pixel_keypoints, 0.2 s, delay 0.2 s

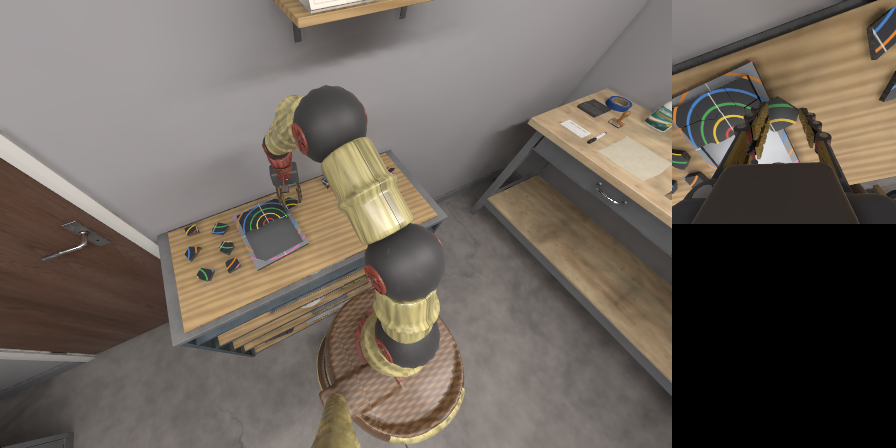R -178 -96 974, 0 51 86, 98 -17 11, 49. Base. Camera 870, 0 -51 -86

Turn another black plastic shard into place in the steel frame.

R446440486446467497458473477 B500500500
